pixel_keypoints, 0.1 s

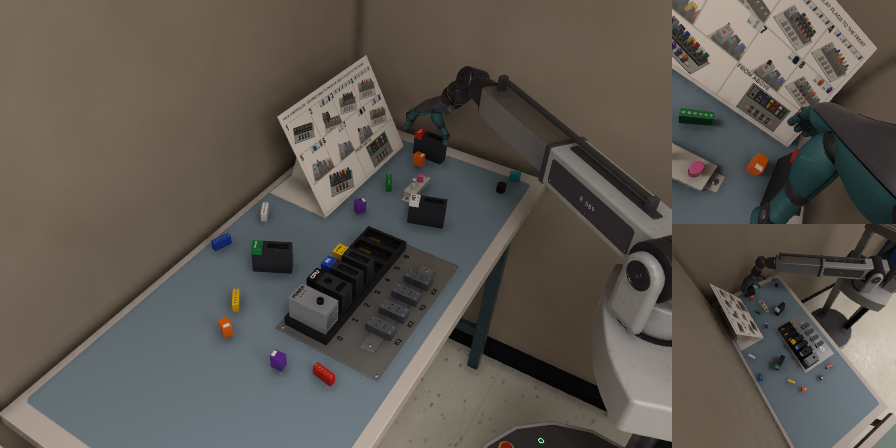R 255 -255 1883, -2 76 64, -80 -40 45, 93, tips 15 -17 118, 22 111 115, 4 112 119, -12 112 116, -29 109 93. Base. Camera 1142, 1 -76 -65

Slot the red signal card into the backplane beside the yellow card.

R597301515609366514576347514t500500500i500501500m500500500r500500500l500500500 B500500500
